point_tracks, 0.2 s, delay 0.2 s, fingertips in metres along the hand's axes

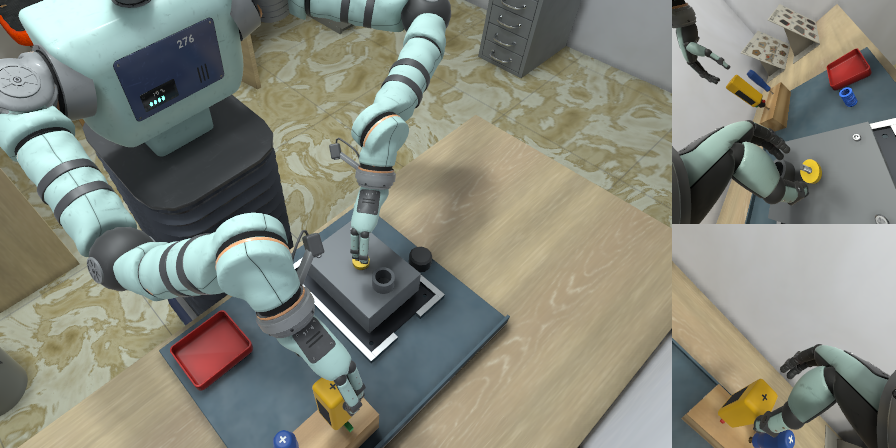R -4 189 616, 5 61 79, 66 58 -48, 62, tips 13 2 105, 18 76 106, 3 77 105. L 48 34 883, 5 61 79, 20 -78 59, 42, tips 13 -12 105, 18 -66 105, 4 -67 105. Base. Camera 877, -5 -61 -79
0: (325.7, 334.5, 0.520)
1: (310.5, 353.0, 0.635)
2: (354.2, 400.9, 0.596)
3 thumb: (0.013, 0.002, 0.105)
4 index: (0.018, 0.076, 0.106)
5 middle: (0.003, 0.077, 0.105)
10: (361.2, 198.2, 0.788)
11: (364.9, 228.5, 0.901)
12: (358.9, 256.7, 0.864)
13 thumb: (0.013, -0.012, 0.105)
14 index: (0.018, -0.066, 0.105)
15 middle: (0.004, -0.067, 0.105)
base: (0.000, 0.000, 0.000)

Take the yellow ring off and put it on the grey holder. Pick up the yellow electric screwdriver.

0: (325.7, 334.8, 0.521)
1: (310.8, 353.4, 0.636)
2: (354.7, 401.2, 0.596)
5 middle: (0.003, 0.077, 0.106)
10: (357.8, 203.8, 0.791)
11: (362.9, 233.4, 0.904)
12: (354.5, 261.3, 0.868)
13 thumb: (0.013, -0.012, 0.104)
